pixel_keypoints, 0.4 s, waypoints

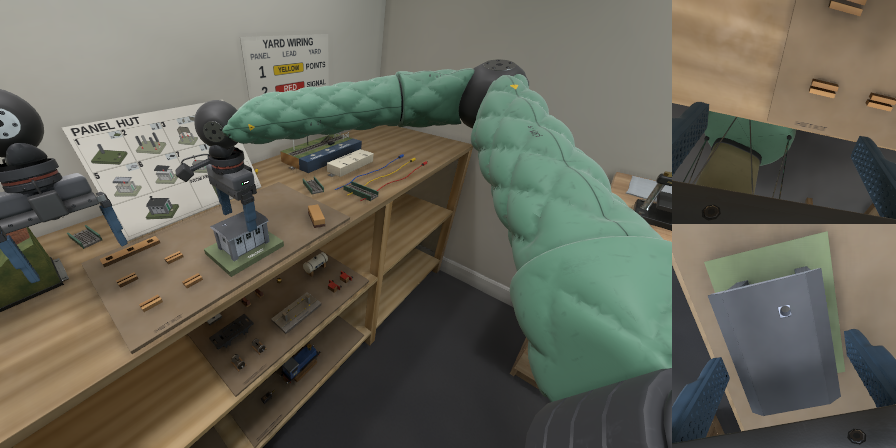R -223 -16 684, -1 82 57, -74 -39 55, 90. L -420 50 488, 13 88 46, 67 -42 61, 110. Camera 480, 1 -82 -57

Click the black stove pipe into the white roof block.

R392384555411464563393447536 L202442500
